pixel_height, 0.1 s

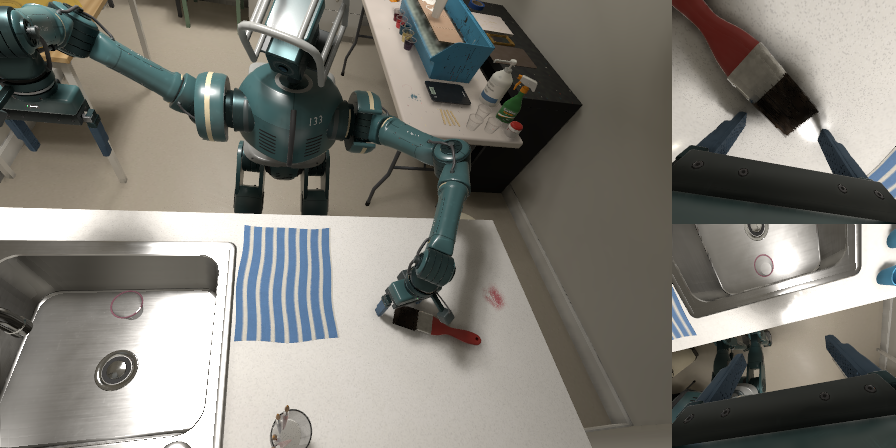R -412 515 473, 0 100 0, -100 0 -8, 110. L 300 745 299, 0 100 0, -94 0 -35, 100. Base. Camera 757, 15 81 57, 98 -19 0

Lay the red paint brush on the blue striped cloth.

R069145242 L398304009501500499501 B500500500
